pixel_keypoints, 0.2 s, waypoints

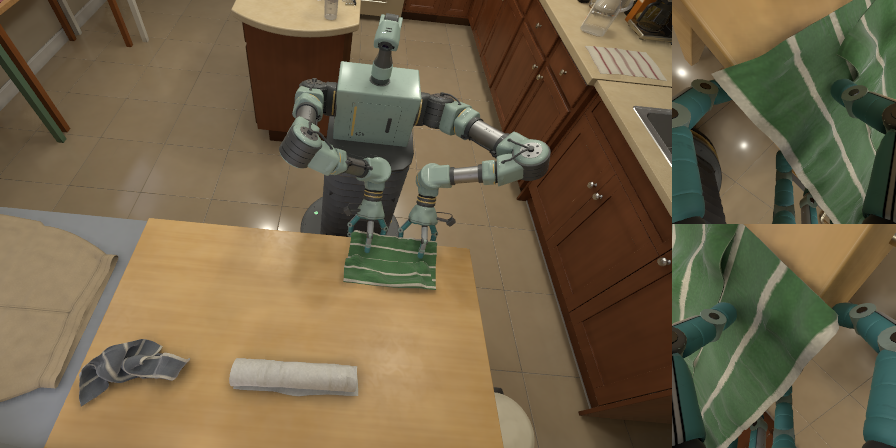R 102 62 1196, -10 95 31, 2 -31 95, 89, tips 0 -53 147, 45 26 147, -45 26 147. L 271 80 1197, -10 95 30, -2 30 -95, 90, tips 0 53 146, 46 -27 147, -46 -26 147. Base. Camera 1848, 7 -57 -82

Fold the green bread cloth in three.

R535474497531533502529518494t500505500i493496500m507496500 L587482497583542502578525494t500496500i495503500m505503500 B500500500
